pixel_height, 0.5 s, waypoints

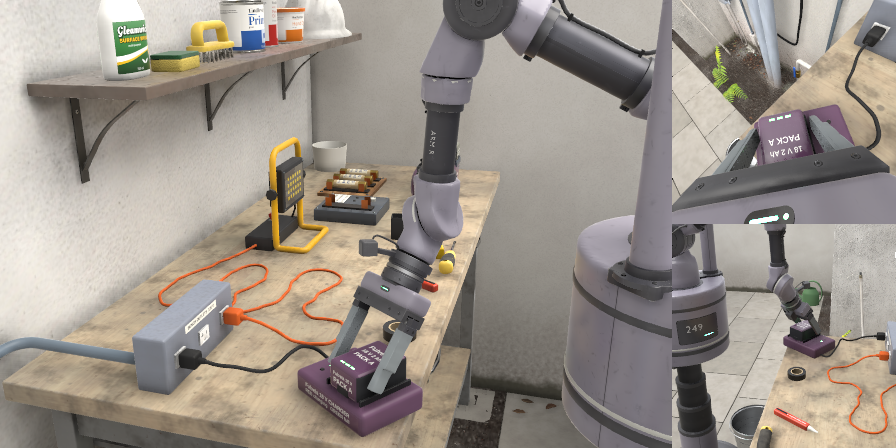R 22 552 918, -46 81 -35, -60 0 80, 86. Camera 624, -1 33 95, 100 2 0

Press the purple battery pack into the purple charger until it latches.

R359356094500500500524
